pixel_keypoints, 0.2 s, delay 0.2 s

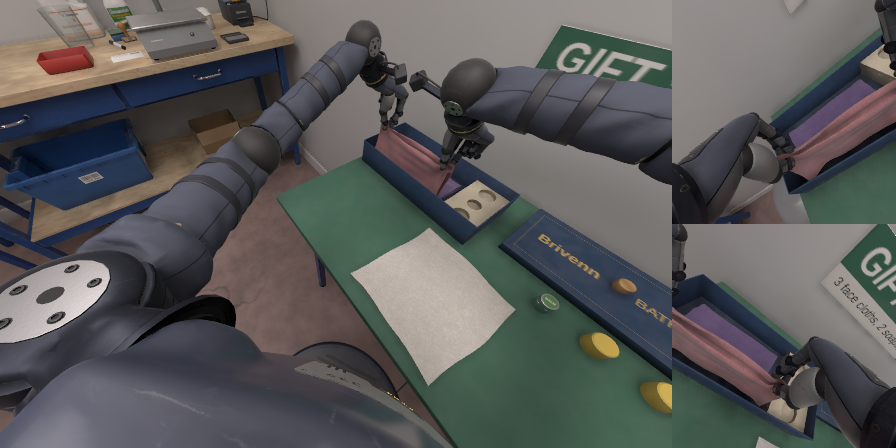R 268 -147 536, -1 59 81, 80 -48 36, 1, tips 15 34 124, 25 49 125, 7 50 125, -10 43 56, -22 42 51. L 148 -282 636, -1 59 81, -84 43 -32, 3, tips 16 -37 124, 22 -55 126, 7 -55 124, -10 -43 56, -22 -42 50. Base. Camera 495, 0 -58 -81

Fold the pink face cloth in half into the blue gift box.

R632361598609426587613422580t504534485i494484492m498484491r500500500l501499501 L563306580553368574556366569t503468485i498518492m498513493r499500501l501501501 B500500500
